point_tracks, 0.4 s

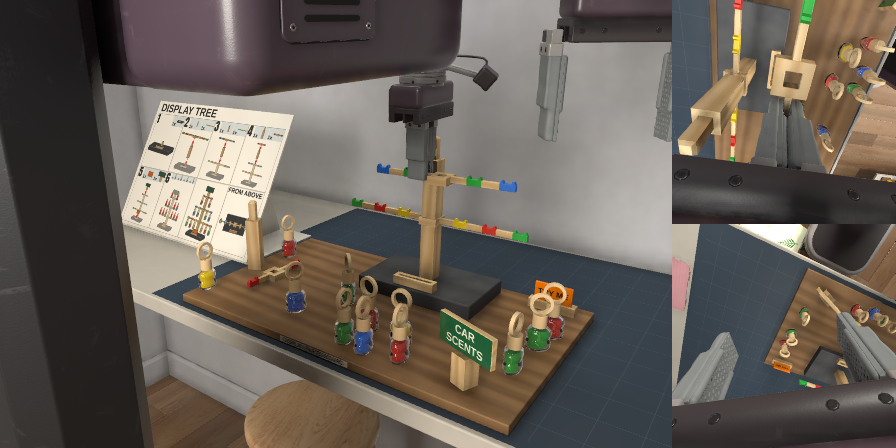R 246 -89 532, 1 95 32, -100 -1 7, 94. L 121 -77 840, 2 95 33, -62 27 -74, 5. Base. Camera 432, -1 -95 -32
0: (625.8, -17.8, 0.494)
1: (671.6, 124.8, 0.528)
2: (542.1, 124.9, 0.536)
10: (421.5, 83.4, 0.801)
11: (414.9, 170.8, 0.831)
12: (424.0, 167.3, 0.849)
base: (0.000, 0.000, 0.000)

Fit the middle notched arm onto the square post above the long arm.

0: (625.5, -18.0, 0.494)
1: (671.6, 124.6, 0.528)
2: (542.0, 124.8, 0.536)
10: (418.0, 30.4, 0.843)
11: (411.9, 115.2, 0.875)
12: (418.8, 113.6, 0.889)
